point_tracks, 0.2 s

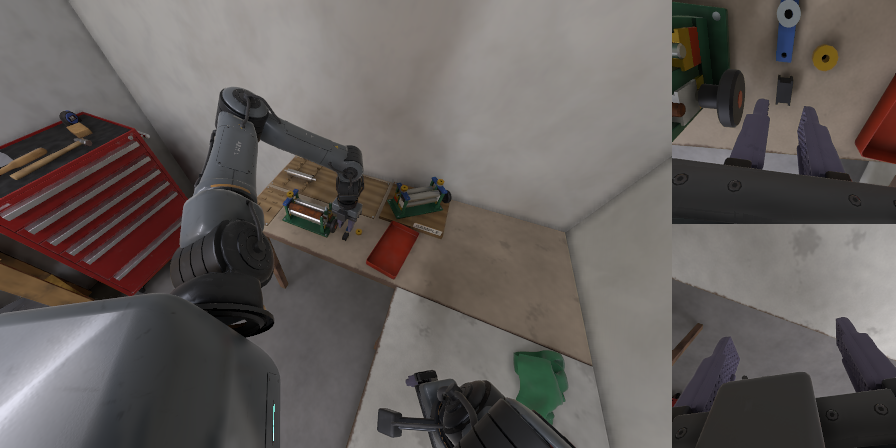R 154 335 387, 0 61 79, 15 78 -61, 94. L 38 6 851, 0 61 79, 87 38 -30, 29. Base. Head 82 52. Camera 754, 0 -61 -79
0: (453.5, 423.9, 0.292)
1: (412.7, 377.6, 0.421)
2: (438.5, 464.6, 0.352)
10: (346.3, 203.0, 0.755)
11: (350.9, 227.0, 0.843)
12: (339.4, 222.0, 0.858)
base: (0.000, 0.000, 0.000)
head: (1.426, 0.912)

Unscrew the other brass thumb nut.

10: (344.1, 191.4, 0.721)
11: (348.6, 218.5, 0.807)
12: (337.6, 212.3, 0.825)
head: (1.424, 0.912)
